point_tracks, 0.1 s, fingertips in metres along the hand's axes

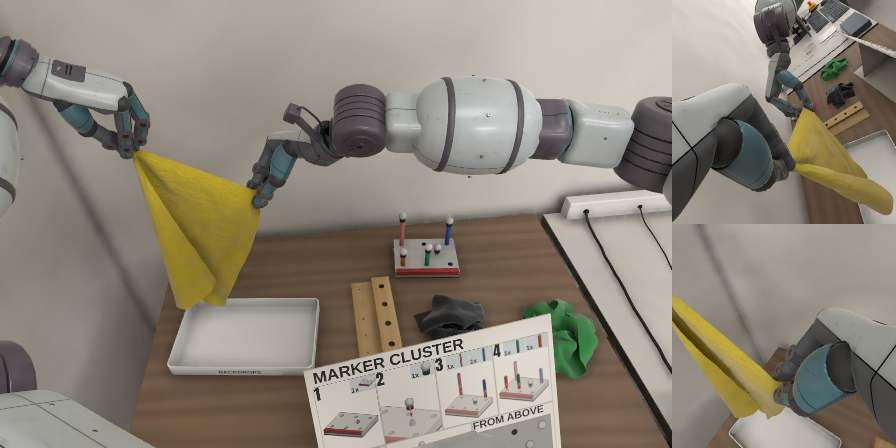R -140 -51 859, -55 77 32, -32 -55 77, 0, tips 20 49 153, 32 62 155, 6 60 154. L -337 -122 770, 10 57 81, -97 25 -5, 0, tips 13 -52 152, 27 -55 152, 6 -65 157. Base. Camera 931, -6 -74 -66
0: (291.8, 139.0, 0.820)
1: (258.2, 197.3, 0.852)
2: (256.0, 191.6, 0.867)
3 thumb: (0.020, 0.049, 0.153)
4 index: (0.032, 0.062, 0.155)
5 middle: (0.006, 0.060, 0.154)
10: (86.2, 86.9, 0.672)
11: (119.2, 148.4, 0.769)
12: (131.5, 145.4, 0.770)
13 thumb: (0.013, -0.052, 0.152)
14 index: (0.027, -0.055, 0.152)
15 middle: (0.006, -0.065, 0.157)
base: (0.000, 0.000, 0.000)

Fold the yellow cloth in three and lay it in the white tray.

0: (290.3, 133.3, 0.802)
1: (262.2, 194.9, 0.841)
2: (260.2, 189.2, 0.857)
3 thumb: (0.024, 0.072, 0.144)
4 index: (0.029, 0.045, 0.147)
5 middle: (0.007, 0.052, 0.151)
10: (87.6, 99.0, 0.681)
11: (118.3, 156.6, 0.780)
12: (130.6, 154.2, 0.781)
13 thumb: (0.024, -0.073, 0.144)
14 index: (0.028, -0.045, 0.148)
15 middle: (0.007, -0.053, 0.150)
